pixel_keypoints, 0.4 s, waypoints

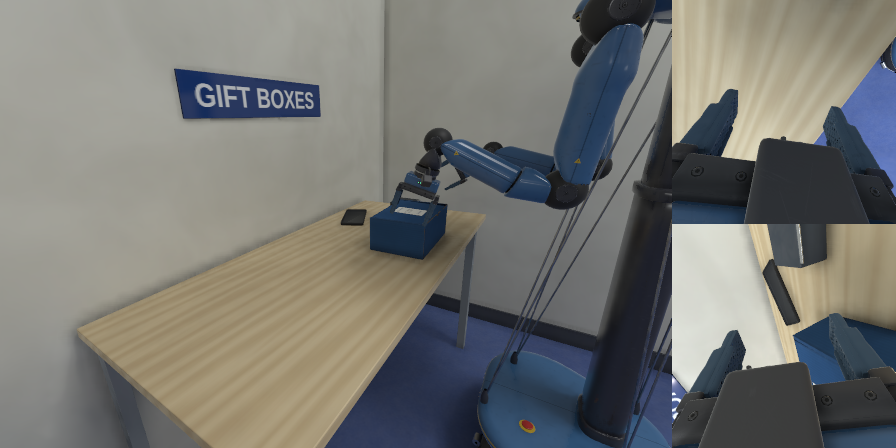R 472 -204 1377, -65 37 66, 45 89 -5, 90. L 221 -27 939, -25 88 40, 88 38 -27, 92. Base. Camera 471, -4 -95 -31

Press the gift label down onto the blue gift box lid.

R630410500 L587430487588498489554476486 B500500500
